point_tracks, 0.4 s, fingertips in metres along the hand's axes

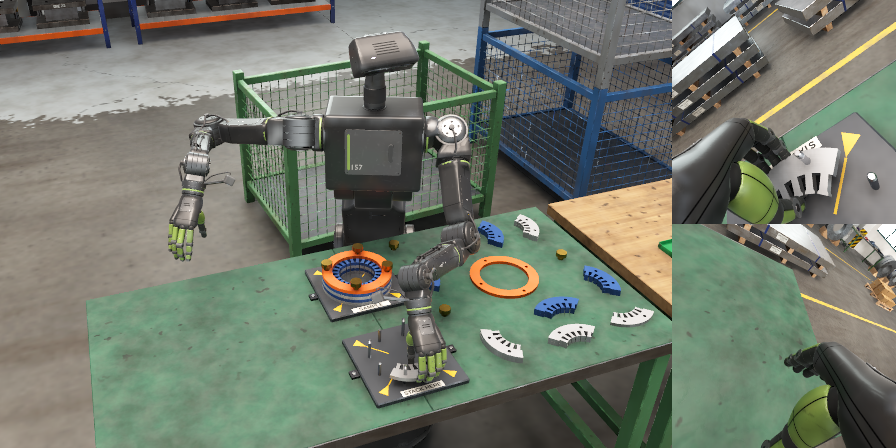R -390 59 1896, 2 85 53, -25 52 -82, 96, tips 15 -12 123, 21 106 124, 4 106 125, -13 107 122, -28 104 102. L 194 351 1644, -7 86 50, -32 -50 81, 42, tips 15 -18 125, 21 -75 125, 4 -75 126, -12 -72 121, -28 -71 109. Base. Camera 1217, -1 -85 -53
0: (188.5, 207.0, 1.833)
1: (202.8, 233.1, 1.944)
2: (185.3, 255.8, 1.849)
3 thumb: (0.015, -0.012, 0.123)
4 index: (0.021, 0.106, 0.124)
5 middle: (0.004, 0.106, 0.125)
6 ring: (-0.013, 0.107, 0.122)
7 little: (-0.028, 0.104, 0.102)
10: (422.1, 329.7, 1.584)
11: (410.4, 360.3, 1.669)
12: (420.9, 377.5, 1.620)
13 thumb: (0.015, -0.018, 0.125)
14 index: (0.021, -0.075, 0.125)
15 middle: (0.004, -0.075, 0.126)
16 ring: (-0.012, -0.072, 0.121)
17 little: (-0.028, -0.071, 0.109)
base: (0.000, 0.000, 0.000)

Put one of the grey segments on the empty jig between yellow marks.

0: (188.6, 206.9, 1.833)
1: (202.8, 233.1, 1.944)
2: (185.4, 255.8, 1.849)
10: (421.8, 332.7, 1.589)
11: (411.3, 365.1, 1.668)
12: (419.4, 378.2, 1.630)
13 thumb: (0.017, -0.042, 0.119)
14 index: (0.021, -0.062, 0.123)
15 middle: (0.004, -0.068, 0.124)
16 ring: (-0.012, -0.070, 0.121)
